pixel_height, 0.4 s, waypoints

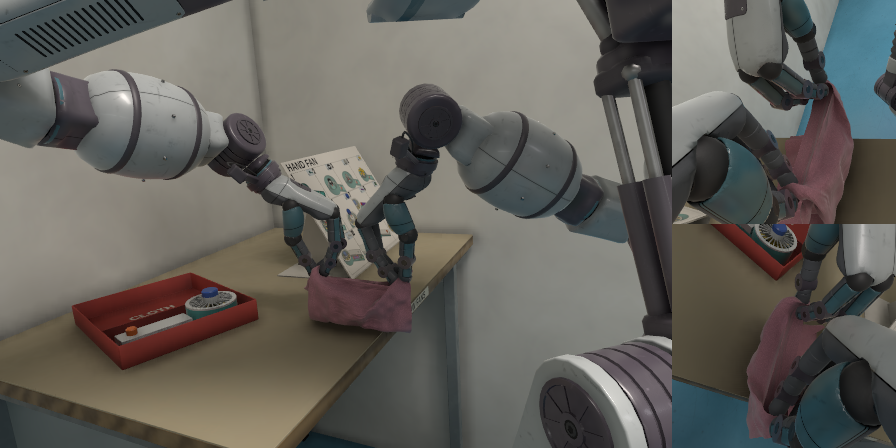R 82 256 779, 20 97 -17, -74 26 62, 0, tips 22 50 152, 30 68 154, 6 68 153. L -56 256 849, 0 100 1, -98 0 -18, 0, tips 21 -51 151, 30 -70 154, 6 -68 153. Base. Camera 358, -2 21 98, 100 8 0

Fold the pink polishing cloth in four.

R395285085500500501500t500506498i499493497m500499499 L310278085500500500500t500496499i500505499m500500499 B500500500
